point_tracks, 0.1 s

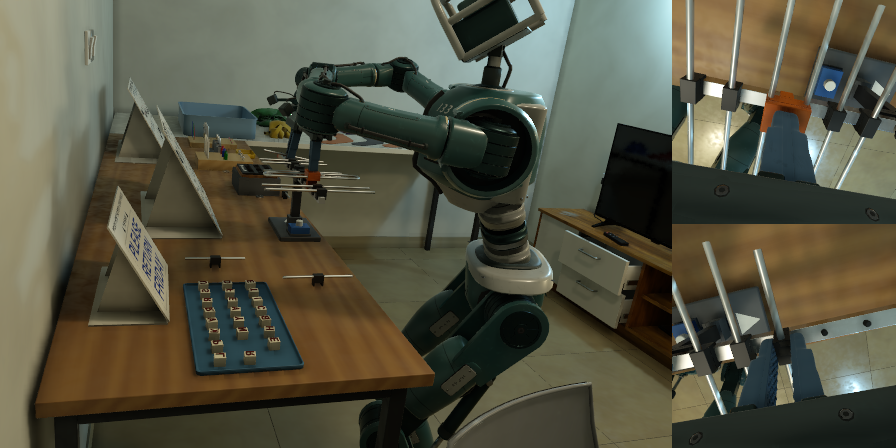R -127 -197 1666, -26 93 25, -27 -32 91, 13. L -54 -139 1420, -11 94 31, -28 -33 90, 0. Base. Camera 509, 11 -95 -30
0: (300.2, 110.7, 1.636)
1: (291.0, 154.0, 1.651)
2: (288.6, 151.5, 1.681)
10: (317.3, 114.6, 1.382)
11: (311.4, 163.9, 1.429)
12: (313.4, 166.0, 1.411)
base: (0.000, 0.000, 0.000)

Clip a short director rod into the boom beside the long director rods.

0: (295.9, 111.1, 1.632)
1: (289.3, 154.4, 1.656)
2: (287.9, 152.9, 1.675)
10: (316.9, 115.0, 1.383)
11: (311.1, 164.2, 1.429)
12: (313.1, 166.3, 1.411)
